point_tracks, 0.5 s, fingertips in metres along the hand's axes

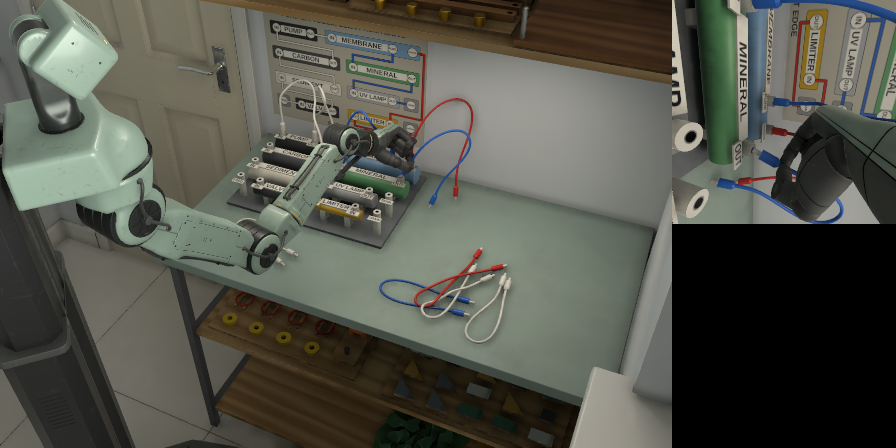R 205 -156 1907, 83 48 29, 11 -64 76, 0, tips 23 46 129, 25 62 131, 8 54 76, -14 52 67. Base. Camera 1249, -4 -76 -65
0: (376.3, 139.3, 1.872)
1: (413.6, 165.3, 1.899)
2: (413.8, 160.8, 1.915)
3 thumb: (0.023, 0.046, 0.129)
4 index: (0.025, 0.062, 0.131)
5 middle: (0.008, 0.054, 0.076)
6 ring: (-0.014, 0.052, 0.067)
base: (0.000, 0.000, 0.000)

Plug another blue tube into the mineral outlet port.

0: (376.6, 139.9, 1.873)
1: (413.9, 165.9, 1.901)
2: (414.1, 161.4, 1.916)
3 thumb: (0.025, 0.068, 0.116)
4 index: (0.029, 0.044, 0.118)
